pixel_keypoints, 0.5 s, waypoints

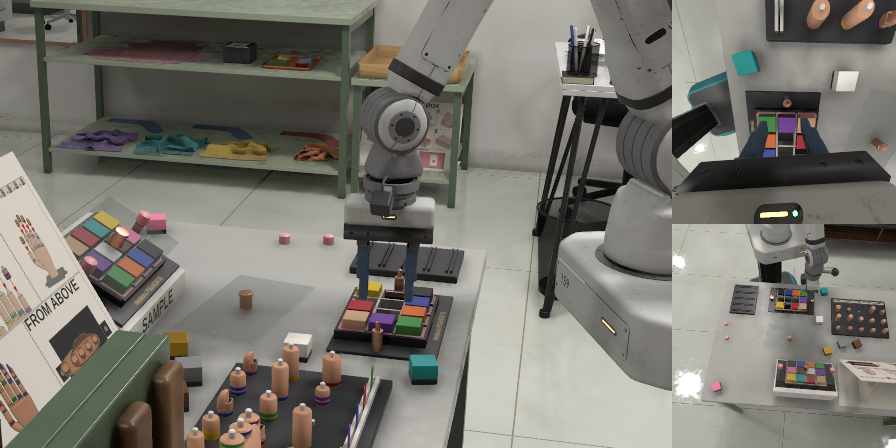R 64 84 1434, -3 94 33, -100 -6 7, 46. Camera 606, 3 -95 -32

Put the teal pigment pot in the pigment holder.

R592527443614666448560666441
